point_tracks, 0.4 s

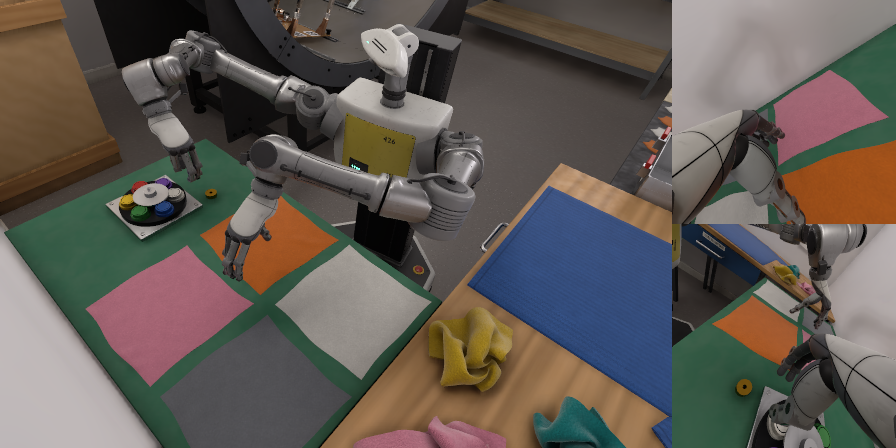R -383 -141 1040, -6 70 71, 63 58 -52, 42, tips 14 22 134, 26 80 135, 7 80 135, -11 44 71. L -195 62 886, -5 70 72, 50 -60 62, 104, tips 9 10 133, 25 -112 135, 7 -113 135, -11 -113 131. Base. Camera 1593, 6 -70 -71
0: (177.0, 128.6, 0.955)
1: (182.1, 162.8, 1.056)
2: (192.6, 175.0, 1.024)
3: (0.014, 0.022, 0.134)
4: (0.026, 0.080, 0.135)
5: (0.007, 0.080, 0.135)
6: (-0.011, 0.044, 0.071)
10: (240.6, 212.3, 0.800)
11: (264.0, 233.8, 0.925)
12: (228.2, 269.9, 0.848)
13: (0.009, 0.010, 0.133)
14: (0.025, -0.112, 0.135)
15: (0.007, -0.113, 0.135)
16: (-0.011, -0.113, 0.131)
base: (0.000, 0.000, 0.000)

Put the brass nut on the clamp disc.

0: (192.2, 129.5, 0.969)
1: (193.0, 164.2, 1.067)
2: (210.3, 173.3, 1.045)
3: (0.014, 0.021, 0.134)
4: (0.026, 0.081, 0.135)
5: (0.007, 0.081, 0.135)
10: (240.8, 212.0, 0.800)
11: (264.0, 233.6, 0.925)
12: (228.3, 269.7, 0.848)
